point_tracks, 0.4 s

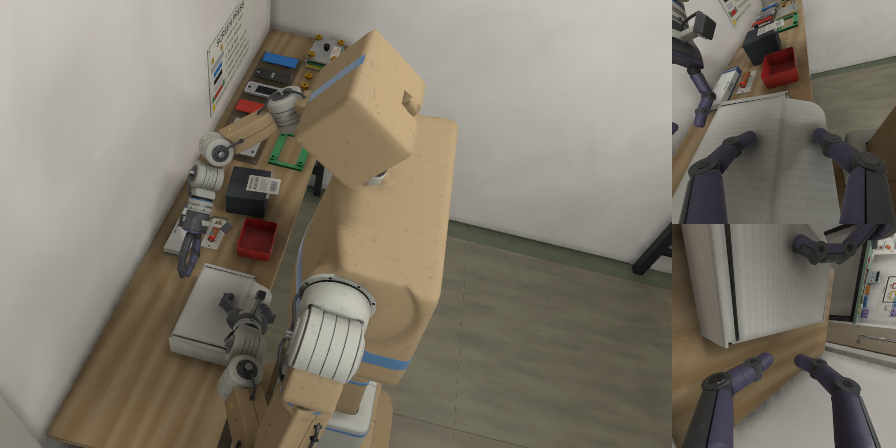R -363 114 1365, -21 98 -2, -6 -3 -100, 24, tips 0 -21 146, 0 20 146. L -212 187 1348, -15 -27 95, 91 34 23, 65, tips 0 42 146, 0 -40 146. Base. Camera 1242, 13 -64 -76
0: (195.4, 221.7, 1.367)
1: (187.5, 269.8, 1.387)
2: (181.6, 270.7, 1.343)
3: (0.000, -0.021, 0.146)
4: (0.000, 0.020, 0.146)
10: (246.0, 323.4, 1.233)
11: (263.0, 306.9, 1.358)
12: (229.2, 296.0, 1.338)
13: (0.000, 0.042, 0.146)
14: (0.000, -0.040, 0.146)
base: (0.000, 0.000, 0.000)

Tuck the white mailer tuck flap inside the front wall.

0: (194.4, 232.7, 1.358)
1: (186.7, 281.0, 1.378)
2: (181.0, 282.4, 1.334)
10: (247.7, 327.6, 1.241)
11: (259.5, 309.2, 1.366)
12: (227.9, 296.6, 1.338)
13: (0.000, 0.040, 0.146)
14: (0.000, -0.041, 0.146)
